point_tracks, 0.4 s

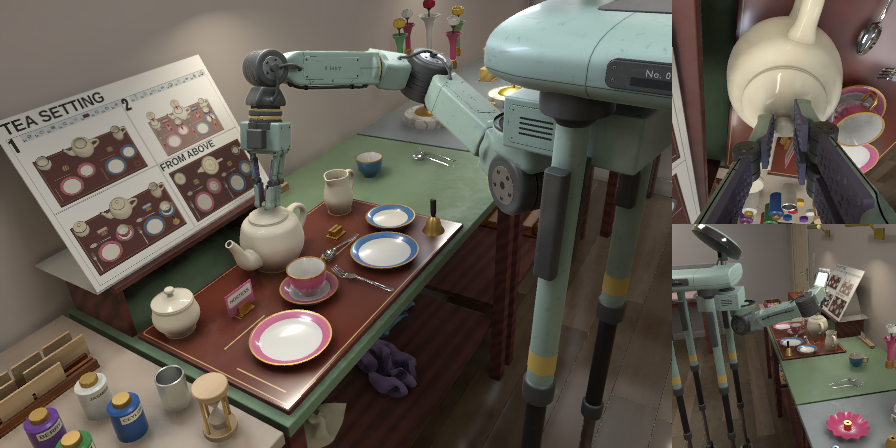R -137 -50 1117, -2 98 21, 93 10 -34, 16. Base. Camera 643, -9 -87 -49
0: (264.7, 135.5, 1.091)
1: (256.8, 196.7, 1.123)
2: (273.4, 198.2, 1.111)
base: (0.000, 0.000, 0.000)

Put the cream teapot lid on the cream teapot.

0: (265.0, 136.6, 1.092)
1: (253.7, 197.4, 1.127)
2: (277.2, 199.5, 1.109)
